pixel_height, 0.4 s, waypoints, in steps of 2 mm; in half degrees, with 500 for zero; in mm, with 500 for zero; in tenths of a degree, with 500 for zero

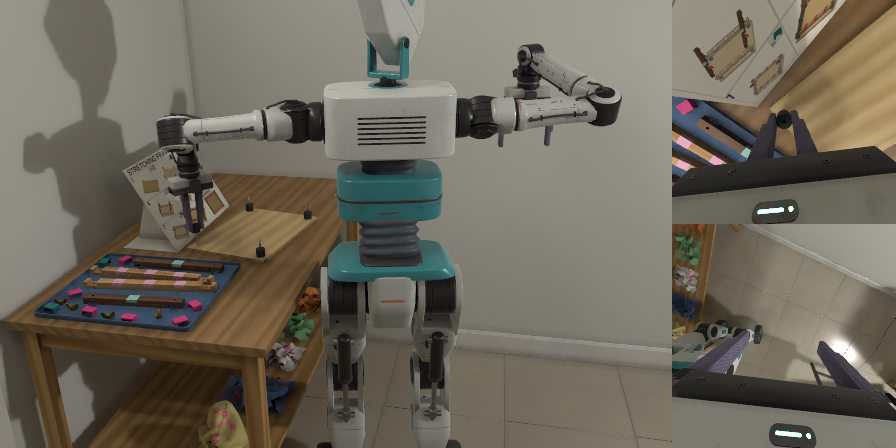R 555 546 1974, 0 100 0, 100 0 0, 128. L -464 782 1946, 0 100 0, 81 0 58, 27. Base. Camera 1623, -1 38 93, 100 3 0

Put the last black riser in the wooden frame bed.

R523141538 L195229413500500500473 B500500500
